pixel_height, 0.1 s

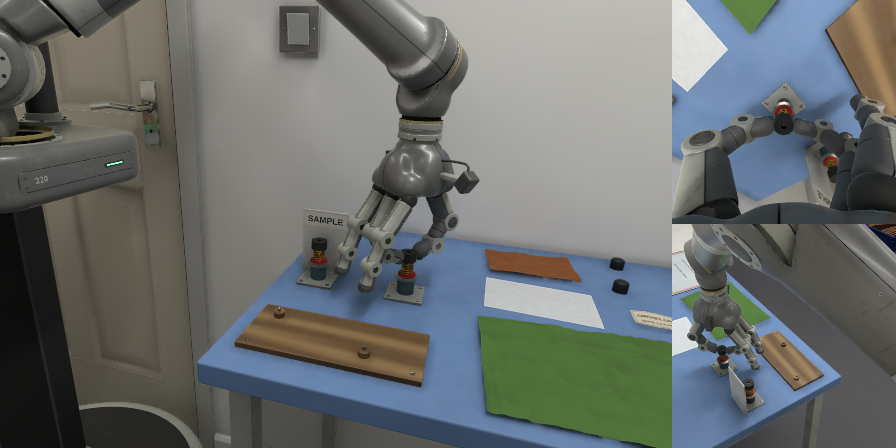R 119 265 617, 1 100 0, -86 0 -51, 22, tips 0 -24 158, 30 95 176, 0 21 160, -30 95 176. Camera 326, 1 33 94, 100 -4 0

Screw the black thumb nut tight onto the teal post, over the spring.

R407258059500461501505t500496500i500501500m500502500r500500500
